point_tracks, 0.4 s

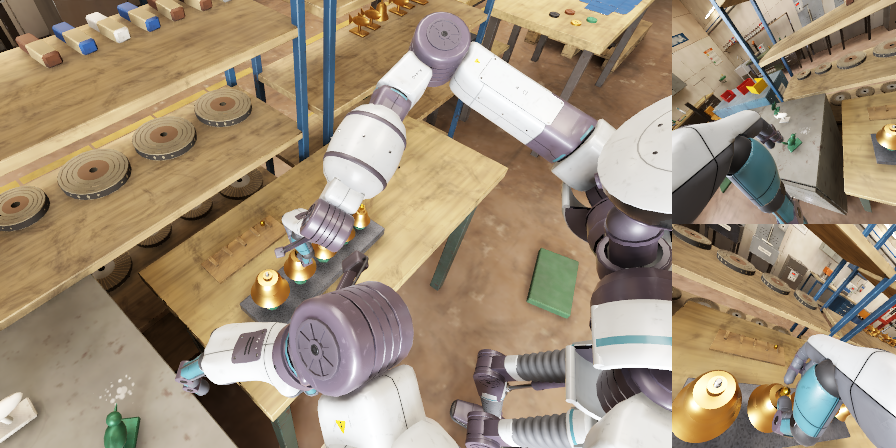R -92 68 1021, -3 64 77, -41 -71 57, 11, tips 24 36 133, 26 80 135, 9 54 93. L -105 207 545, -3 63 78, 99 9 -4, 119, tips 21 14 152, 30 -130 154, 6 -130 154. Base. Camera 992, 3 -64 -77
0: (296.3, 219.1, 0.929)
1: (300.5, 254.8, 1.012)
2: (296.1, 245.5, 1.030)
3: (0.024, 0.036, 0.133)
4: (0.026, 0.080, 0.135)
5: (0.009, 0.054, 0.093)
10: (242.4, 342.4, 0.452)
11: (307.6, 384.5, 0.542)
12: (204.6, 372.9, 0.548)
13: (0.021, 0.014, 0.152)
14: (0.030, -0.130, 0.154)
15: (0.006, -0.130, 0.154)
base: (0.000, 0.000, 0.000)

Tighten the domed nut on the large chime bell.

0: (296.1, 218.7, 0.929)
1: (299.7, 253.6, 1.015)
2: (296.3, 246.1, 1.029)
3: (0.024, 0.040, 0.133)
4: (0.026, 0.075, 0.135)
5: (0.009, 0.054, 0.092)
10: (242.7, 342.1, 0.452)
11: (307.8, 384.3, 0.542)
12: (204.8, 372.7, 0.548)
